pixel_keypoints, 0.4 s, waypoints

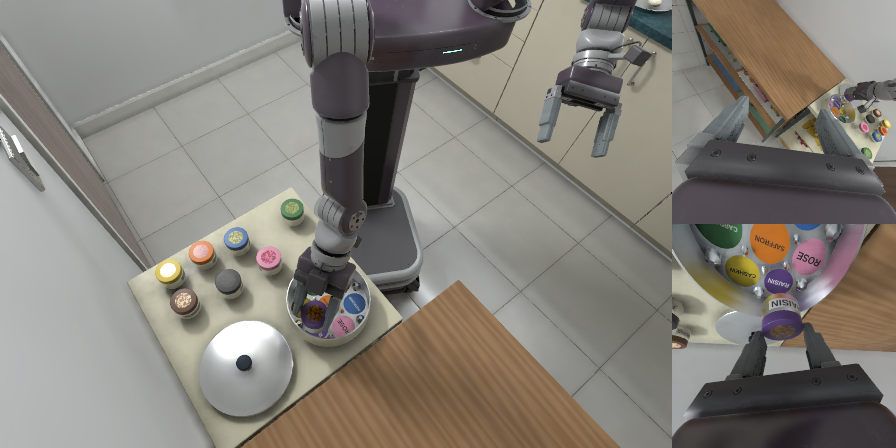R -42 168 811, -24 85 47, 91 36 -20, 52. L 417 -144 761, -24 97 3, -97 -24 -8, 94. Base. Camera 889, 1 -52 -86

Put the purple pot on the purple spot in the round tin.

R492566538464630534492650537 L751278500 B500500500
